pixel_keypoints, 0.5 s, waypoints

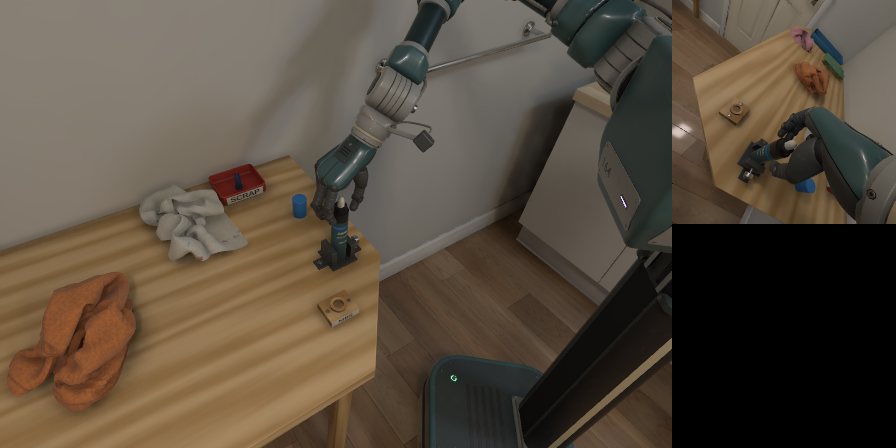R 11 -25 790, -4 71 71, -81 40 -44, 40, tips 15 20 125, 24 74 125, 7 74 125, -10 40 66, -21 39 60. Base. Camera 1469, 4 -71 -71

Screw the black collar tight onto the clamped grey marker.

R507399500514470497494486503t500506500i500496500m500495500l500500500 B500500500
